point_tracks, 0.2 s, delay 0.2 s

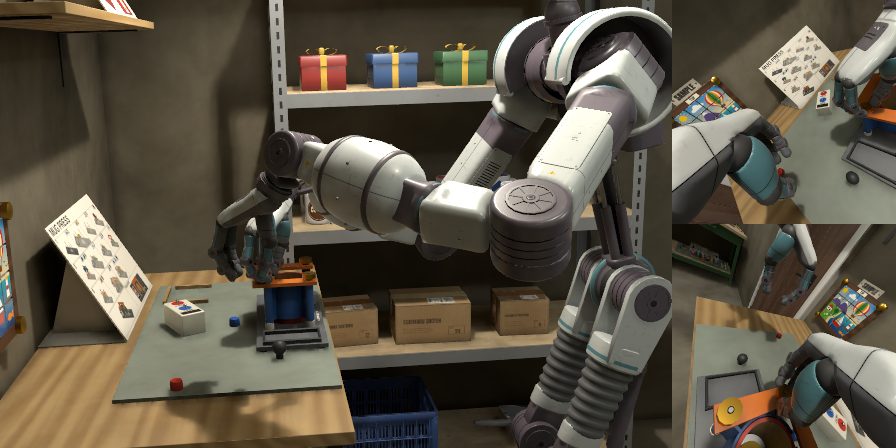R -144 105 1740, 1 98 18, -60 15 -78, 17, tips 17 40 152, 34 74 154, 8 79 154. L -165 87 1504, 3 98 21, 93 5 -36, 34, tips 21 -31 153, 34 -86 154, 9 -85 154. Base. Camera 623, -3 -98 -22
0: (266.9, 217.1, 1.718)
1: (273.7, 270.1, 1.754)
2: (262.4, 273.4, 1.725)
3: (0.017, 0.040, 0.152)
4: (0.034, 0.074, 0.154)
5: (0.008, 0.079, 0.154)
10: (243.4, 206.4, 1.478)
11: (259.6, 270.6, 1.494)
12: (233.9, 268.4, 1.513)
13: (0.021, -0.031, 0.153)
14: (0.034, -0.086, 0.154)
15: (0.009, -0.085, 0.154)
base: (0.000, 0.000, 0.000)

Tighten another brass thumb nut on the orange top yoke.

0: (266.7, 217.6, 1.718)
1: (271.7, 271.4, 1.747)
2: (263.3, 272.9, 1.735)
3: (0.026, 0.068, 0.142)
4: (0.032, 0.061, 0.149)
5: (0.008, 0.064, 0.148)
10: (242.8, 206.5, 1.479)
11: (259.1, 270.6, 1.495)
12: (233.3, 268.5, 1.514)
13: (0.021, -0.031, 0.154)
